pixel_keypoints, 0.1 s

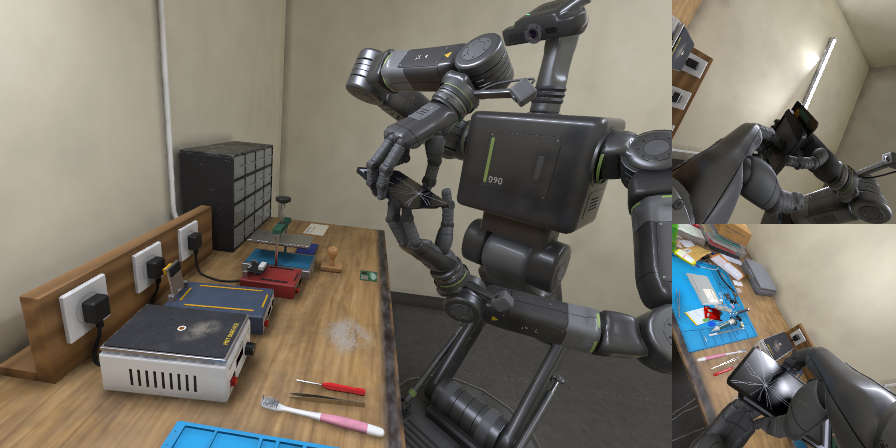R 108 -55 542, -15 89 42, -92 3 -40, 69, tips 18 5 124, 24 90 125, 6 89 126, -10 43 56, -22 41 51. L 154 -46 569, -1 -100 -9, 92 -4 39, 66, tips 15 -6 125, 20 -87 125, 3 -87 125, -13 -88 122, -27 -87 110. Camera 431, 9 -95 -31

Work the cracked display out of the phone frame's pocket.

R584336503583450498546449509t500537494i499480499m499482497r500500500l501499501 L588564497611460500567461495t500501500i501500500m500500500r500500500l500497499
